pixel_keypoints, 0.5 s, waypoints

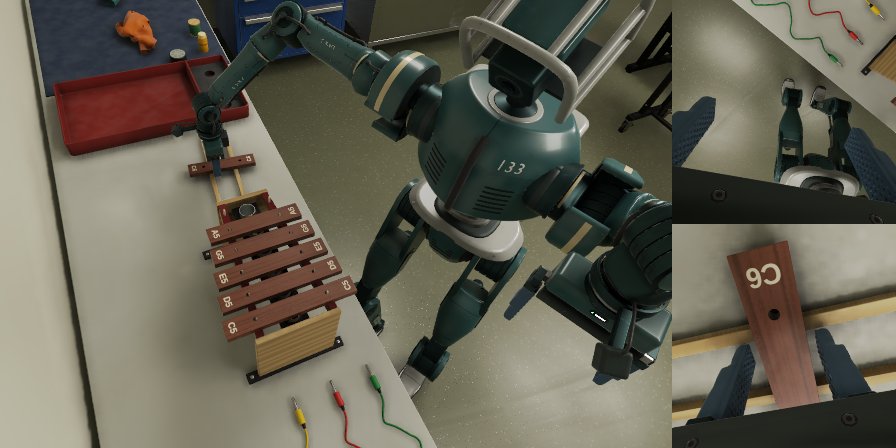R -350 -172 1334, -10 59 80, -34 -78 53, 52. L 269 142 560, -10 59 80, -76 -57 32, 110. Base. Camera 1029, 10 -59 -80

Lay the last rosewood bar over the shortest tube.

R374364500381420505378401495 L776603500 B500500500
